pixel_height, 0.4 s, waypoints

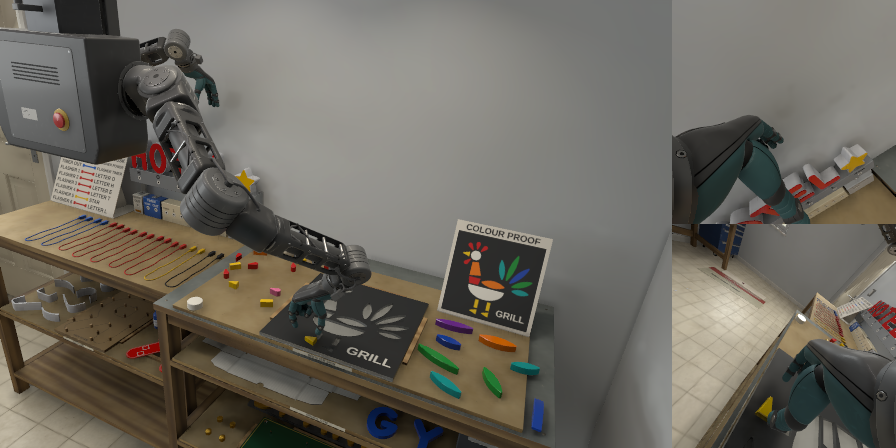R -26 676 944, 1 100 1, -92 0 40, 31, tips 15 15 124, 15 78 126, 6 44 73, -10 41 65. L -441 256 1621, 0 100 0, -41 0 -91, 96, tips 15 12 123, 21 -106 124, 4 -106 125, -13 -107 122. Base. Camera 737, 3 38 92, 100 -7 0

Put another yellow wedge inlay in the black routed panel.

R271298068500490501499t500500500i500500500m500500501r500500501 L205104481 B500500500
